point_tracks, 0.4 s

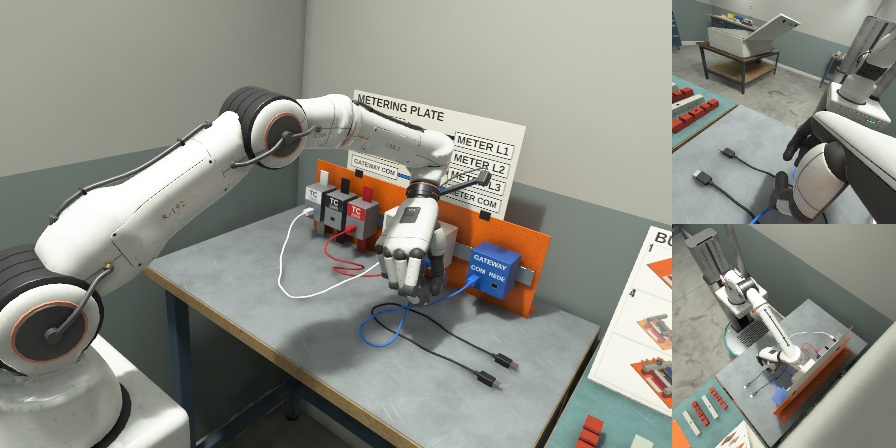R 176 145 920, 20 96 22, -59 29 -75, 10, tips 24 44 155, 25 90 157, 9 62 105, -14 57 94, -30 56 84. Base. Camera 596, 8 -90 -42
0: (418.0, 239.5, 0.894)
1: (431.8, 296.6, 0.932)
2: (424.7, 303.2, 0.909)
3: (0.024, 0.044, 0.155)
4: (0.025, 0.090, 0.157)
5: (0.009, 0.062, 0.105)
6: (-0.014, 0.057, 0.094)
7: (-0.030, 0.056, 0.084)
base: (0.000, 0.000, 0.000)

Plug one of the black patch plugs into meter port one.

0: (460.4, 276.2, 0.852)
1: (472.3, 337.8, 0.880)
2: (462.3, 343.8, 0.861)
5: (0.009, 0.061, 0.105)
6: (-0.014, 0.058, 0.093)
